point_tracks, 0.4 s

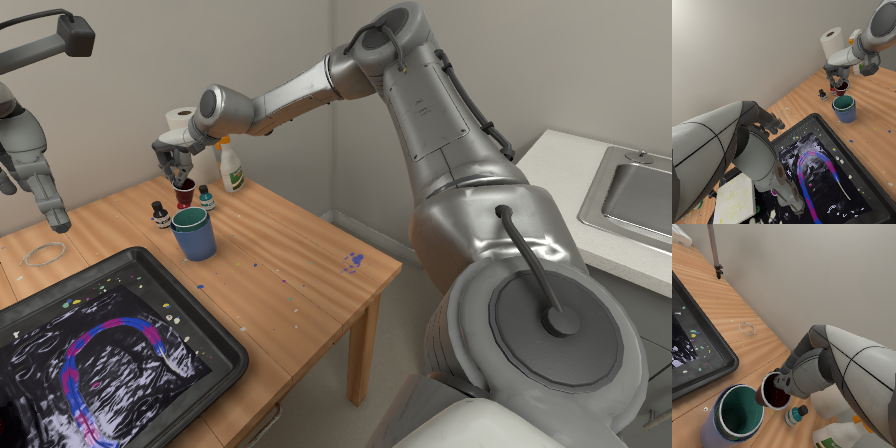R -363 -99 718, -25 71 66, -93 -37 5, 0, tips 18 45 134, 18 58 135, 7 49 68, -11 46 60. L -327 -32 359, 0 78 62, 76 41 -51, 104, tips 9 10 133, 25 -112 135, 6 -113 135, -11 -113 131. Camera 574, 0 -78 -63
0: (170.9, 132.2, 0.639)
1: (180.0, 181.1, 0.718)
2: (172.0, 178.0, 0.719)
3: (0.018, 0.045, 0.134)
4: (0.018, 0.058, 0.135)
5: (0.007, 0.049, 0.068)
6: (-0.011, 0.046, 0.060)
10: (-26.2, 84.3, 0.285)
11: (65.9, 216.9, 0.328)
12: (34.4, 177.2, 0.391)
13: (0.009, 0.010, 0.133)
14: (0.025, -0.112, 0.135)
15: (0.006, -0.113, 0.135)
16: (-0.011, -0.113, 0.131)

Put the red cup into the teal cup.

0: (170.4, 138.6, 0.638)
1: (180.3, 187.1, 0.717)
2: (172.2, 183.9, 0.718)
3: (0.021, 0.078, 0.118)
4: (0.025, 0.025, 0.117)
10: (-26.5, 84.3, 0.285)
11: (65.7, 217.0, 0.328)
12: (34.2, 177.2, 0.391)
